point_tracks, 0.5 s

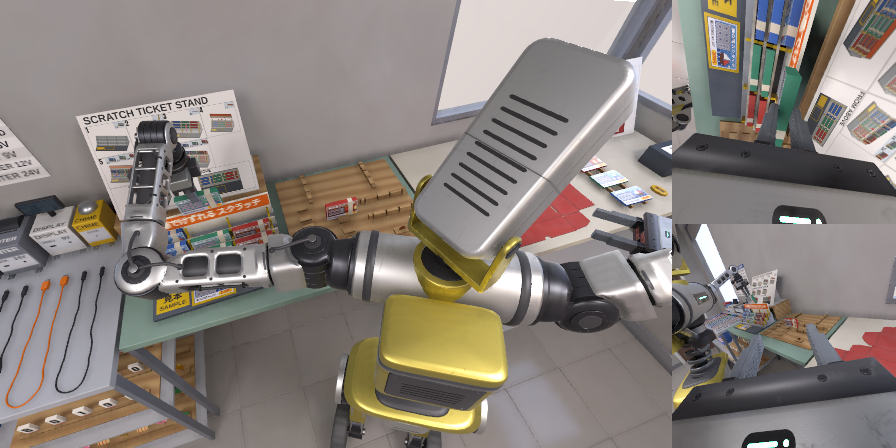R 577 0 717, -87 -34 34, 48 -67 57, 60. L -375 -78 860, -2 50 87, -33 -82 46, 17. Base. Camera 852, -3 -66 -75
0: (666.1, 243.2, 0.676)
1: (598.5, 235.9, 0.694)
2: (599.6, 211.3, 0.740)
10: (173.8, 163.1, 0.756)
11: (191.2, 187.7, 0.868)
12: (193.1, 198.8, 0.851)
base: (0.000, 0.000, 0.000)

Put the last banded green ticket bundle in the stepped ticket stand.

0: (666.1, 243.2, 0.676)
1: (598.5, 235.8, 0.694)
2: (599.6, 211.3, 0.740)
10: (176.8, 180.5, 0.795)
11: (193.2, 204.2, 0.904)
12: (194.2, 210.2, 0.895)
